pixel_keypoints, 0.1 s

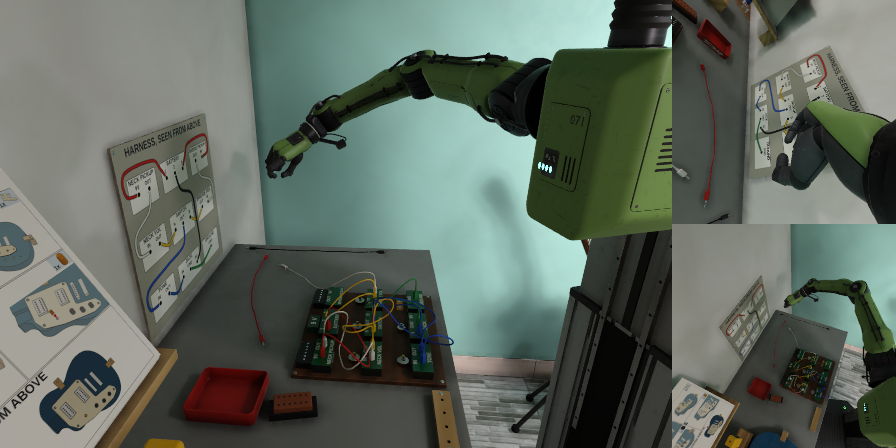R -163 -126 1185, -46 74 49, -59 15 -79, 9, tips 17 30 106, 18 65 107, 6 44 74, -10 40 66. Base. Camera 1412, -2 -92 -38

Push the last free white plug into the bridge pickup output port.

R458389509444441508437442508t500500500i500500500m500500500r500500499 B500500500
